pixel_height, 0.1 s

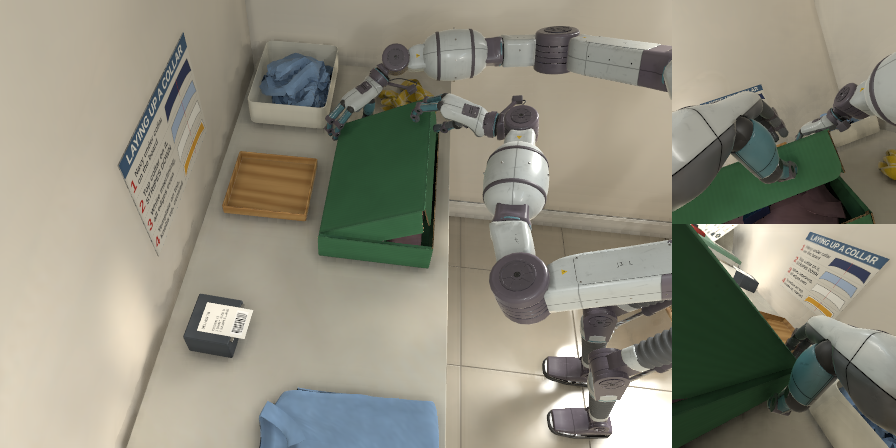R 37 1221 1267, -28 94 -19, -77 -34 -54, 81, tips 21 7 153, 30 109 154, 6 108 154. L 251 1064 1147, -53 75 40, 78 62 -11, 49, tips 22 -22 153, 30 -92 154, 6 -93 154. Base. Camera 1290, 0 80 60, 100 0 0

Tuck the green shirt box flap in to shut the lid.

R347131068500500500499t500500500i501499500m500500500 L429126202502500509498t499497500i500500500m500501500 B500500500
